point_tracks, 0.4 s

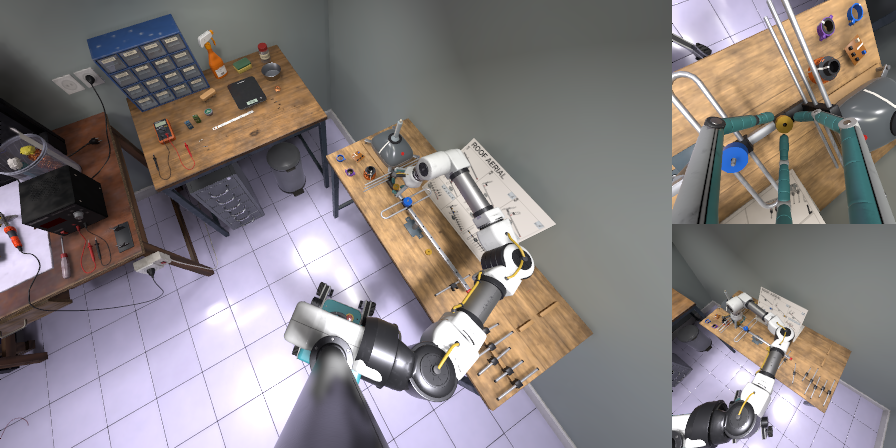R 269 -166 1065, -15 7 99, 50 -85 14, 35, tips 0 -24 199, 21 12 199, -21 12 200. Base. Camera 1035, 0 -36 -93
0: (408.0, 178.6, 0.947)
1: (392.8, 190.7, 1.061)
2: (398.6, 180.3, 1.069)
3: (0.000, -0.024, 0.199)
4: (0.021, 0.012, 0.199)
5: (-0.021, 0.012, 0.200)
base: (0.000, 0.000, 0.000)

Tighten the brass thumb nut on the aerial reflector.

0: (406.8, 176.5, 0.949)
1: (396.1, 191.7, 1.063)
2: (394.9, 179.7, 1.070)
5: (-0.020, 0.012, 0.200)
